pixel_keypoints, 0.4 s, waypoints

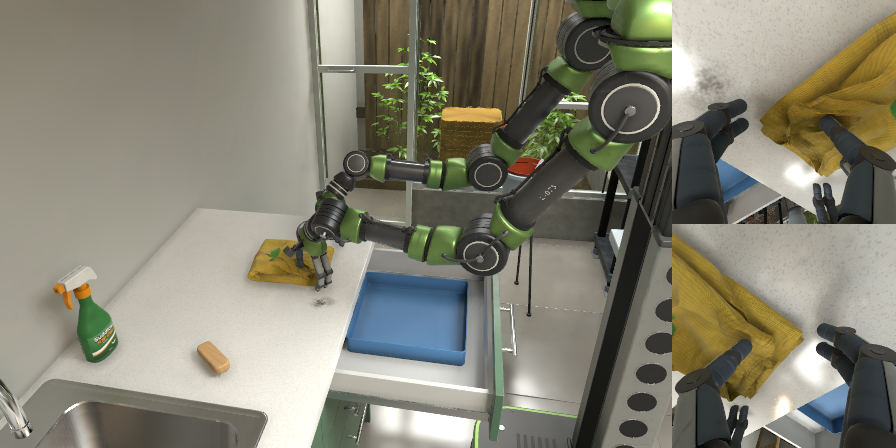R -26 52 1551, -10 90 42, 85 -14 50, 72, tips 0 -45 146, 12 44 147, -12 44 147. L -65 129 1420, -5 79 61, -59 -52 62, 79, tips 0 49 145, 12 -48 146, -12 -47 147. Base. Camera 994, -5 -87 -50

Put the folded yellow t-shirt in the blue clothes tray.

R494474504475535502504527505t500500500i500500500m500500500 L475525505464560506486596503t500500500i500500500m500500500 B500500500
